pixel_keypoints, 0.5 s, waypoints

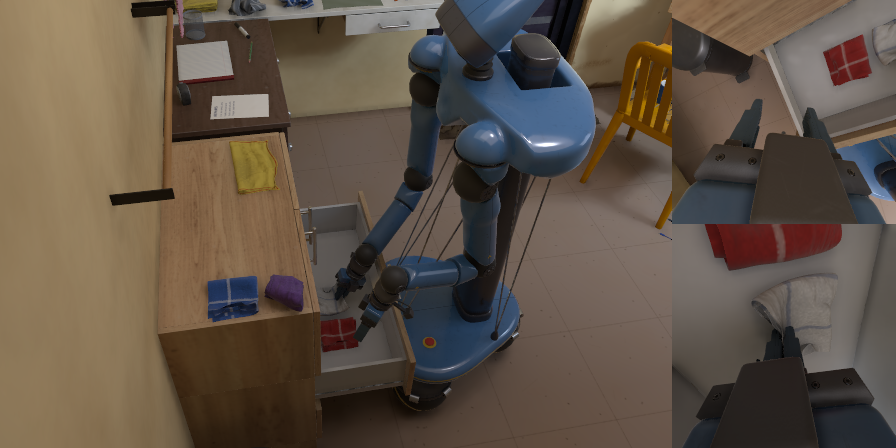R 13 262 2271, -40 70 59, -90 -18 -41, 7. L 79 308 1831, -35 71 62, 38 -49 78, 60. Base. Camera 2124, 1 -71 -71

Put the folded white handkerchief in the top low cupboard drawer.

R516573498514606503497604497 L542617500531642500521668500 B501500500
